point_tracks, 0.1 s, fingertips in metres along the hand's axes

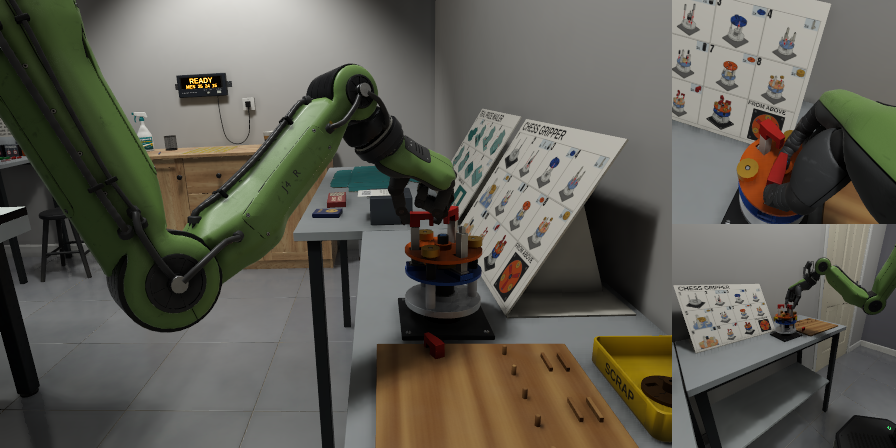R 125 -11 689, 7 77 63, 100 -2 -9, 18, tips 16 24 124, 16 68 125, 7 45 62, -10 43 55. Base. Camera 352, -5 -96 -27
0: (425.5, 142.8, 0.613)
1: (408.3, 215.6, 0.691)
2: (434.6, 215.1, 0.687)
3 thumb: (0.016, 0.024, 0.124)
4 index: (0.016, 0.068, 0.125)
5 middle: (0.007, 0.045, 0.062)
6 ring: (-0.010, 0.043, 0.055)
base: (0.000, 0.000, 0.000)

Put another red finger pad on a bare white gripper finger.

0: (425.9, 143.4, 0.613)
1: (408.2, 216.1, 0.691)
2: (435.0, 215.7, 0.687)
3 thumb: (0.016, 0.022, 0.124)
4 index: (0.016, 0.069, 0.125)
